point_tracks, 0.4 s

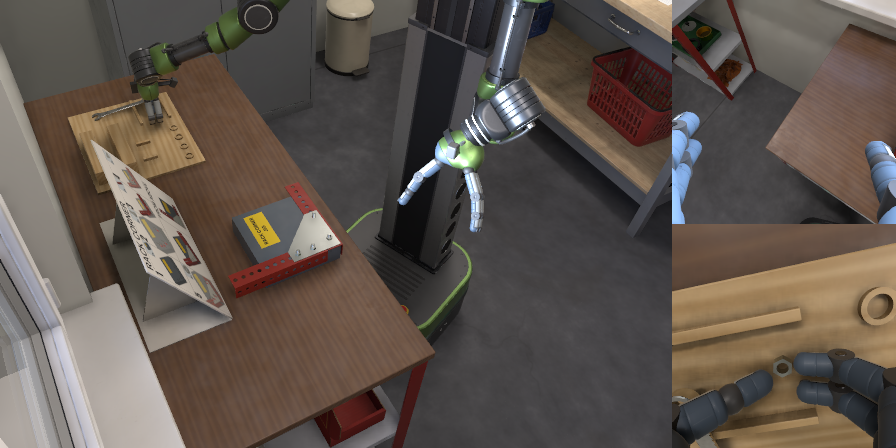R -541 -317 1893, -4 67 74, 38 70 -61, 15, tips 0 -16 129, 12 15 130, -12 16 131. L 195 -26 1193, -30 94 17, -85 -34 40, 126, tips 0 75 145, 12 -74 147, -12 -74 147. Base. Camera 1229, 4 -67 -74
0: (146.1, 82.9, 1.804)
1: (152.2, 113.0, 1.903)
2: (154.6, 120.0, 1.882)
3: (0.000, -0.016, 0.129)
4: (0.012, 0.015, 0.130)
5: (-0.012, 0.016, 0.131)
10: (460.3, 148.1, 1.173)
11: (404.3, 196.7, 1.222)
12: (475.6, 222.6, 1.163)
13: (0.000, 0.075, 0.145)
14: (0.012, -0.074, 0.147)
15: (-0.012, -0.074, 0.147)
base: (0.000, 0.000, 0.000)

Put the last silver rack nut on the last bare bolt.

0: (146.1, 83.0, 1.804)
1: (152.6, 114.3, 1.899)
2: (154.1, 118.7, 1.886)
3: (0.000, -0.010, 0.129)
4: (0.012, 0.008, 0.130)
5: (-0.012, 0.008, 0.130)
10: (460.2, 148.1, 1.173)
11: (404.2, 196.7, 1.222)
12: (475.5, 222.7, 1.163)
